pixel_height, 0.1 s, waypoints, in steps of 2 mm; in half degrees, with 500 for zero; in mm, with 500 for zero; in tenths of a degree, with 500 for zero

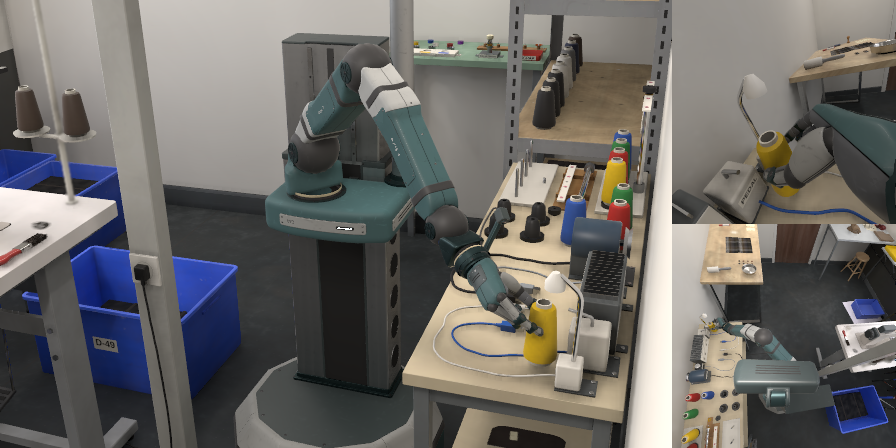R 304 739 1230, 79 55 -28, -34 0 -94, 26, tips 14 17 124, 14 72 125, 6 45 62. Base. Camera 1612, -2 41 91, 100 4 0

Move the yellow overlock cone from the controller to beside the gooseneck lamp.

R537324434500500500485t501520496i503481495m500500500
